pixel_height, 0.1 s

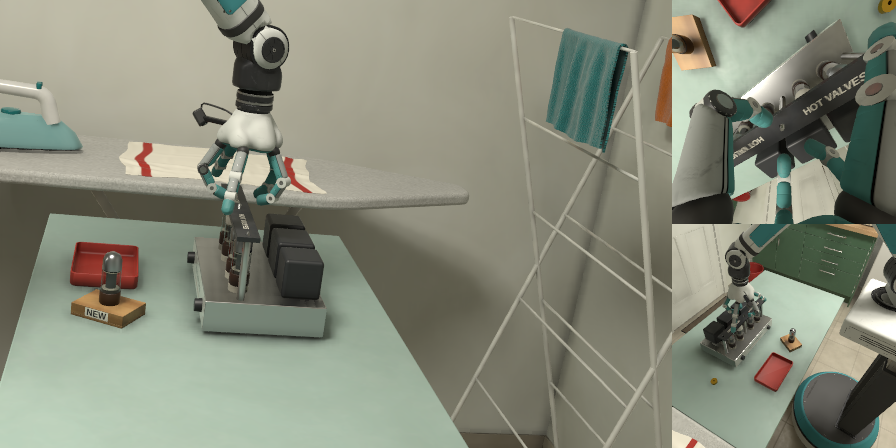R -93 426 1529, 0 100 0, 98 0 19, 51, tips 0 -33 134, 112 -37 129, 20 27 135, -19 27 134, -112 -36 129. Camera 603, 4 28 96, 99 -14 0

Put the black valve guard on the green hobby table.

R241209159500500501501t500500500i500500501m501500500r499500500l500499500
